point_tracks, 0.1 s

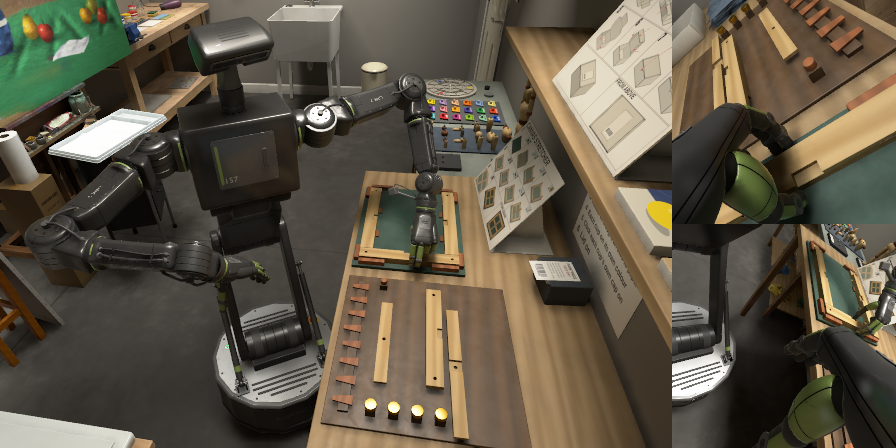R -235 166 1056, 3 79 61, 51 -54 67, 96, tips 15 -12 123, 21 106 124, 4 106 125, -13 107 122, -28 104 102. L 238 98 1318, -2 79 61, 15 -60 78, 46, tips 14 -15 124, 24 -76 125, 6 -76 125, -10 -43 57, -22 -42 51. Base. Camera 926, -3 -79 -61
0: (229.5, 254.3, 0.982)
1: (222.1, 307.1, 1.017)
2: (253.7, 276.3, 1.094)
3: (0.015, -0.012, 0.123)
4: (0.021, 0.106, 0.124)
5: (0.004, 0.106, 0.125)
6: (-0.013, 0.107, 0.122)
7: (-0.028, 0.104, 0.102)
10: (419.2, 223.9, 1.245)
11: (413.7, 248.1, 1.344)
12: (413.4, 262.5, 1.292)
13: (0.014, -0.015, 0.124)
14: (0.024, -0.076, 0.125)
15: (0.006, -0.076, 0.125)
16: (-0.010, -0.043, 0.057)
17: (-0.022, -0.042, 0.051)
base: (0.000, 0.000, 0.000)

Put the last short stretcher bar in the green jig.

0: (229.4, 254.3, 0.982)
1: (222.1, 307.1, 1.017)
2: (253.7, 276.2, 1.094)
10: (419.6, 221.4, 1.238)
11: (414.0, 245.6, 1.338)
12: (413.7, 260.5, 1.285)
13: (0.015, -0.015, 0.124)
14: (0.024, -0.078, 0.125)
15: (0.006, -0.079, 0.125)
16: (-0.010, -0.041, 0.064)
17: (-0.021, -0.040, 0.057)
